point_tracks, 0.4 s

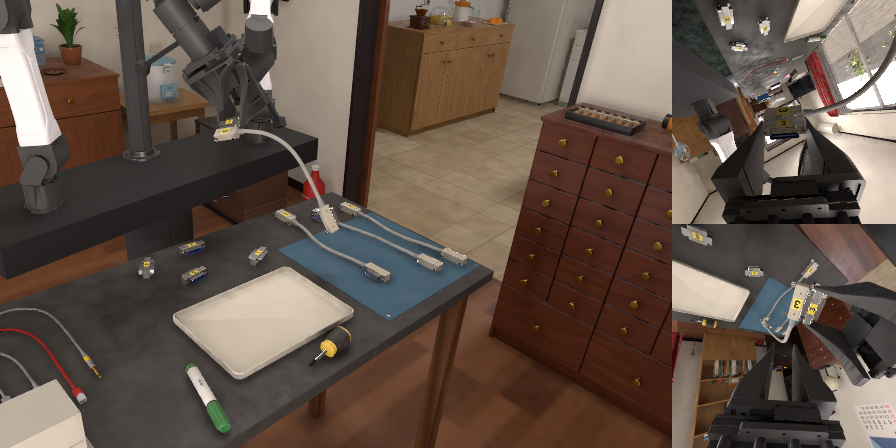R -217 -230 1051, 54 69 48, 23 -67 71, 24. L -210 -203 1136, -34 70 -63, 86 -4 -51, 54. Camera 617, 8 -88 -46
0: (176.6, 47.3, 0.993)
1: (215.1, 107.2, 1.035)
2: (224.0, 95.2, 1.066)
10: (257.1, 90.9, 1.211)
11: (246.1, 121.0, 1.117)
12: (218.1, 125.6, 1.154)

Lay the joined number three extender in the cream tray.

0: (187.8, 56.1, 1.019)
1: (222.3, 115.6, 1.061)
2: (232.6, 103.3, 1.091)
10: (257.0, 90.9, 1.211)
11: (244.0, 121.3, 1.120)
12: (219.8, 125.3, 1.152)
